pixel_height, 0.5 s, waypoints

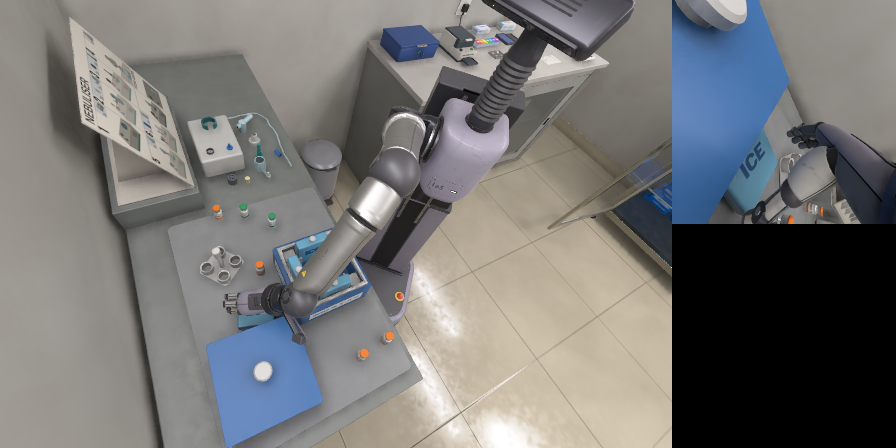R -92 736 233, -6 92 39, -99 1 -17, 81, tips 13 -17 100, 18 96 101, 3 96 101, -11 97 98. Base. Camera 806, 12 83 54, 99 -15 0

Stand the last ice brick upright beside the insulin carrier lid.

R254306046499499500500t500500500i500500500m500500500 B500500500
